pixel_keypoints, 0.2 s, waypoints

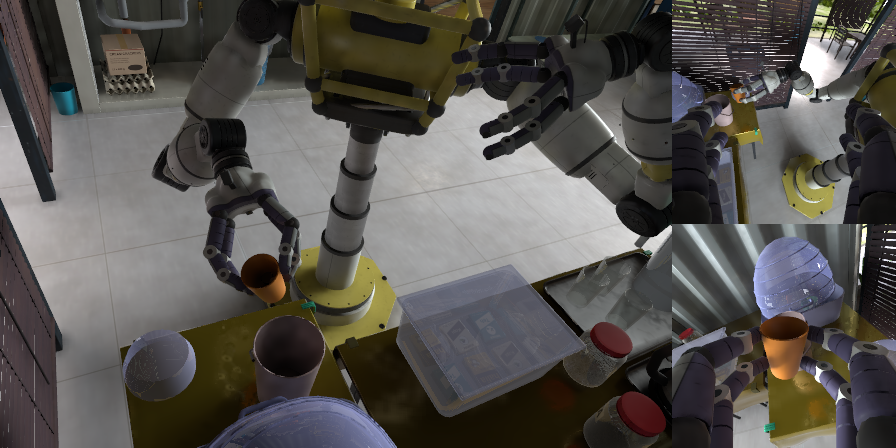R -142 103 914, 33 88 -33, -94 33 -5, 65, tips 29 -44 234, 29 46 234, -29 40 234, -29 -39 234. L 284 -247 920, -94 26 24, -6 -78 62, 202, tips 29 117 235, 29 -117 234, -29 -117 234, -29 117 234. Camera 932, 15 -73 -67

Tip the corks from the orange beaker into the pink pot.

R412521553441588551410603543t500507498i500489498m500490498r500511497 L701286500627269500654371500
